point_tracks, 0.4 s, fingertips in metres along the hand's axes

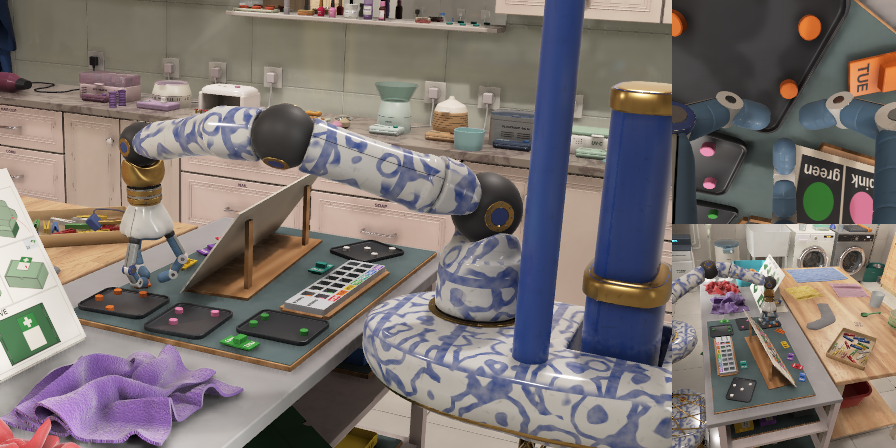R -329 103 1718, 1 95 30, 42 -28 87, 24, tips 0 -20 133, 18 10 133, -17 10 133. Base. Camera 608, 4 -96 -26
0: (145.1, 216.6, 1.682)
1: (142.3, 285.3, 1.699)
2: (156.7, 277.1, 1.737)
3 thumb: (0.000, -0.020, 0.133)
4 index: (0.018, 0.010, 0.133)
5 middle: (-0.017, 0.010, 0.133)
base: (0.000, 0.000, 0.000)

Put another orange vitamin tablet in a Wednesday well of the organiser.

0: (145.0, 225.2, 1.709)
1: (141.5, 292.6, 1.727)
2: (155.8, 284.4, 1.765)
4 index: (0.017, 0.010, 0.133)
